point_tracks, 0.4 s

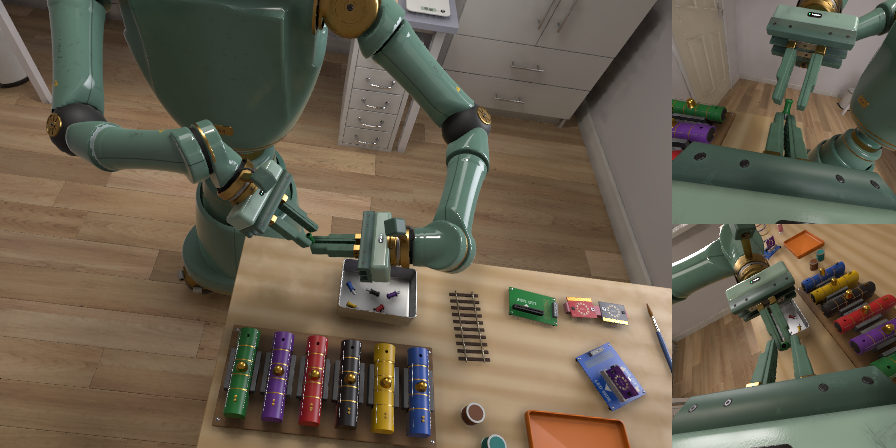R -49 15 714, 70 57 44, -35 80 -49, 20. L -29 36 736, -98 -1 19, 12 -81 57, 4. Camera 762, 11 -55 -83
0: (247.3, 188.1, 0.661)
1: (309.7, 222.5, 0.723)
2: (300.4, 242.5, 0.704)
10: (389.4, 245.5, 0.713)
11: (318.7, 238.3, 0.743)
12: (316.7, 250.2, 0.729)

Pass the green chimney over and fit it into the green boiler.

0: (247.4, 187.5, 0.662)
1: (307.5, 226.9, 0.719)
2: (302.8, 236.9, 0.709)
10: (389.5, 245.3, 0.714)
11: (319.8, 232.2, 0.751)
12: (315.8, 257.0, 0.722)
